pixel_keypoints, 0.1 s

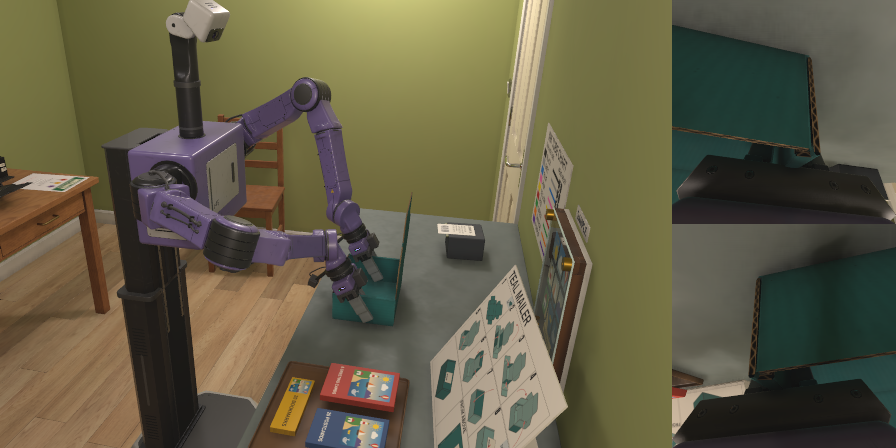R 78 225 1412, 50 83 25, 20 -39 90, 19. L 120 142 1612, 48 84 25, 19 -38 90, 28. Base. Camera 795, 2 -92 -40

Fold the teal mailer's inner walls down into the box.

R506577501529642499532627504 L521528505543573507540586502 B500500500
